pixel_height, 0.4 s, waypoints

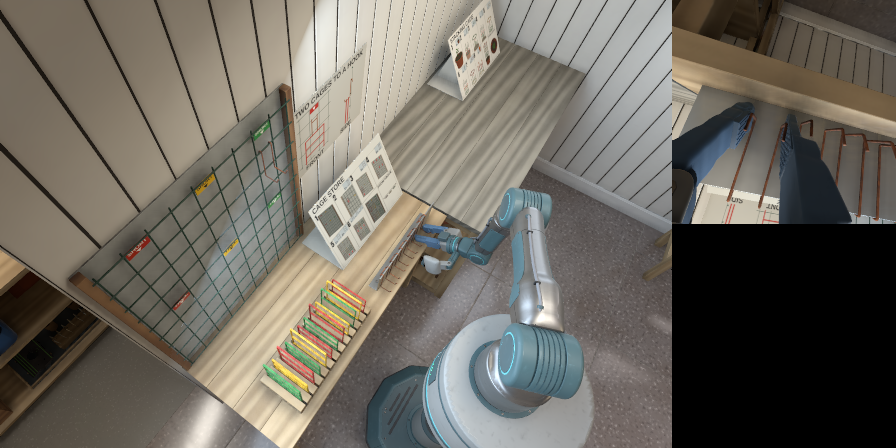R 346 1437 775, -70 53 48, -57 -1 -82, 38. Base. Camera 1467, 2 87 50, 100 -2 0

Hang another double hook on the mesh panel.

R421226134500500500490 B500500500
